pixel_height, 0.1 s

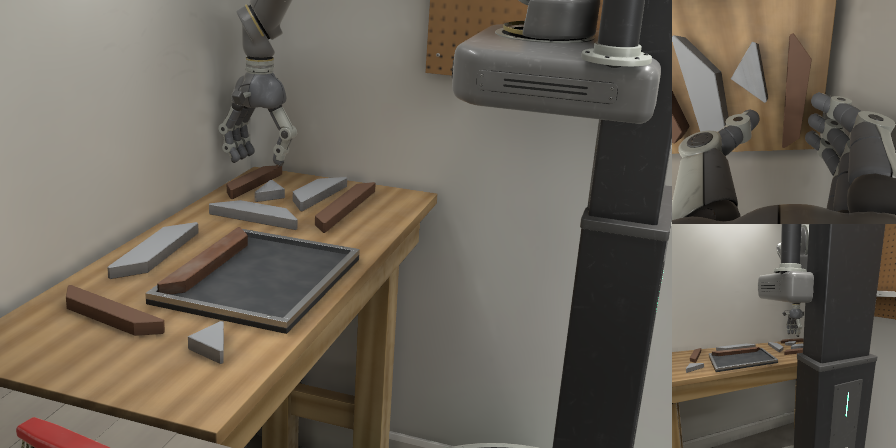R -148 561 1917, 0 100 -1, -89 1 46, 67, tips 0 -46 176, 30 44 178, 0 44 178, -30 44 178. Camera 639, 1 35 94, 100 -3 0

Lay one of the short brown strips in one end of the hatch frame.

R260156063501500501501t500500500i500500500m500500500r500500500
